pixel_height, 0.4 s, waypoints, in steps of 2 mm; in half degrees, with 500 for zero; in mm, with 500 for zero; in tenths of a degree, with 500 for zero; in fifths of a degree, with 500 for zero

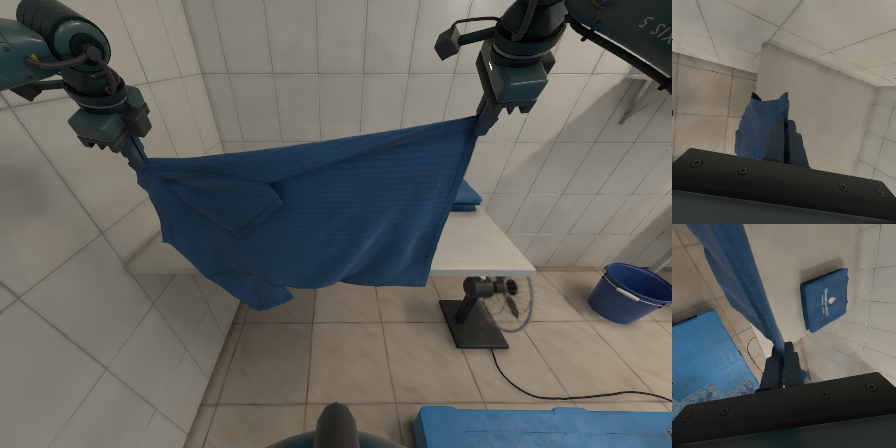R 247 106 430, 17 85 50, 4 -51 86, 4. L -384 174 452, -26 89 37, 5 -37 93, 3. Base. Head 0 36. Camera 1302, 0 59 81, 100 0 0

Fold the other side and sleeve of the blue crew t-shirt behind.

R476135589497499500498 L140164558499500500498 E501500
